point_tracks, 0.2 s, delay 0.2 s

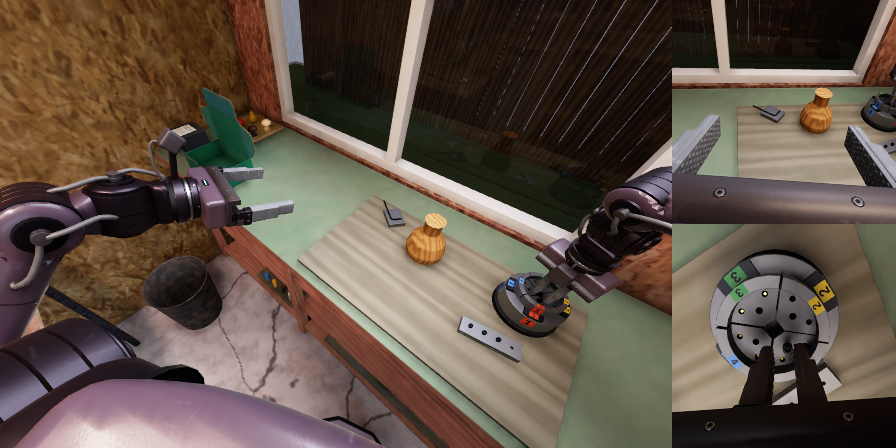R 457 151 567, 0 68 73, 40 67 -62, 16. L -117 -62 465, 78 -19 60, 58 58 -58, 110. Base. Camera 637, 0 -68 -74
0: (583.0, 260.7, 0.479)
1: (537.2, 285.4, 0.578)
2: (552.4, 299.4, 0.556)
10: (195.4, 196.8, 0.394)
11: (286.4, 207.9, 0.428)
12: (254.7, 171.4, 0.503)
base: (0.000, 0.000, 0.000)

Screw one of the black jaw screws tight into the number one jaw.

0: (576.8, 266.7, 0.490)
1: (535.1, 294.4, 0.582)
2: (545.5, 299.3, 0.574)
10: (195.2, 196.8, 0.394)
11: (286.3, 207.9, 0.428)
12: (254.6, 171.3, 0.502)
